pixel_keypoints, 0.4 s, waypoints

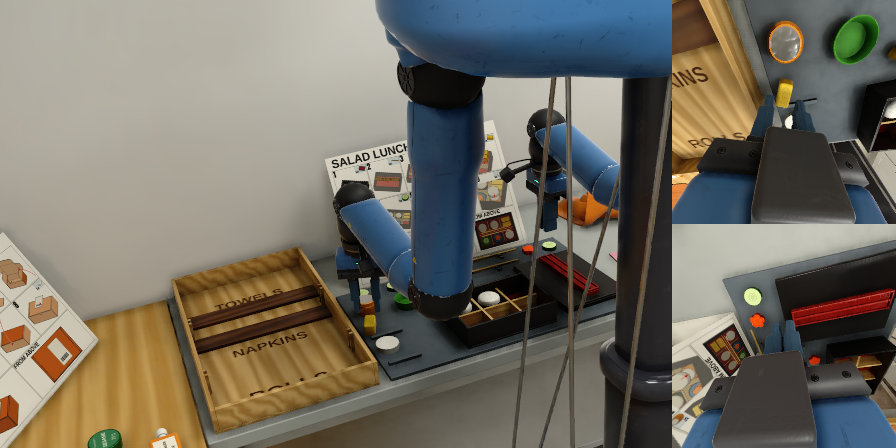R 460 0 1758, 13 89 43, 30 38 -87, 7. L 62 159 1608, 13 89 43, 99 -8 -13, 29. Base. Camera 1762, -12 -89 -43

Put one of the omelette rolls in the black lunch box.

R708422500705494502714503498 L524548504543624504519627504 B500500500
